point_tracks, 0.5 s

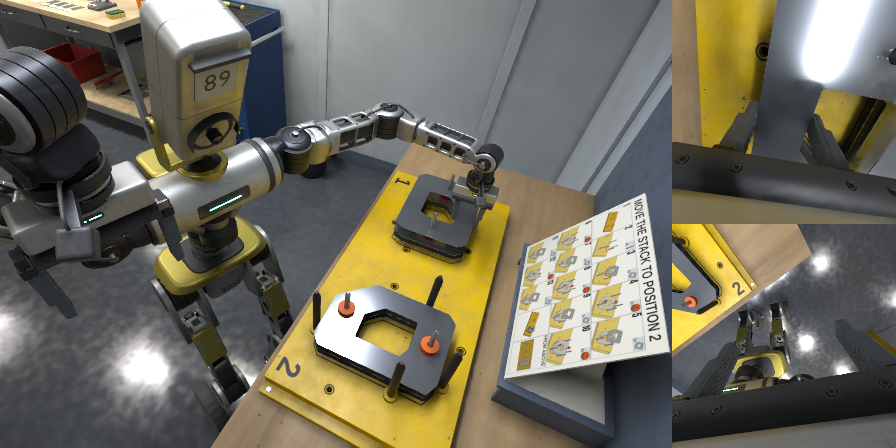R -238 58 423, -4 71 70, -74 45 -50, 110. L 376 -16 1095, -4 71 70, -90 -34 29, 54. Base. Camera 814, 4 -71 -70
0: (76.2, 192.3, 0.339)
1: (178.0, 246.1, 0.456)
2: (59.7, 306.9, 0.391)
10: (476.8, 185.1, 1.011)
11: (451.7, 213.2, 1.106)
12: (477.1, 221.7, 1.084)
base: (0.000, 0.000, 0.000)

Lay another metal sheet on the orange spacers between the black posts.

0: (75.7, 192.1, 0.339)
1: (177.6, 245.9, 0.456)
2: (59.3, 306.7, 0.391)
10: (485.9, 157.9, 0.923)
11: (460.2, 192.4, 1.014)
12: (483.0, 198.0, 1.001)
